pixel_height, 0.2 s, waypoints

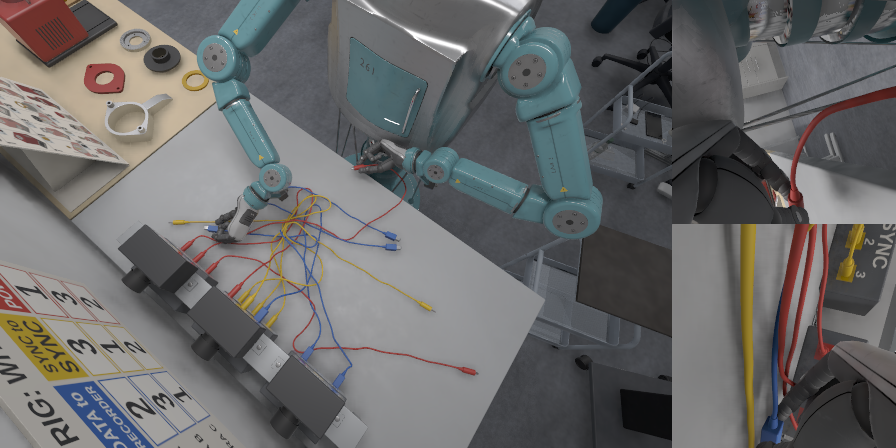R -279 797 296, -83 56 8, -9 1 -100, 12, tips 15 27 124, 15 65 126, 7 43 74. L 103 766 478, -82 55 -19, 22 0 -98, 1, tips 15 -36 124, 17 -59 125, 6 -45 63. Base. Camera 809, 4 93 37, 100 -4 0

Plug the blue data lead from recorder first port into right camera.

R216228011500500500493t501504501i501493500m500500500 L361165043500500500499t501492497i501508497m500500500 B500500500
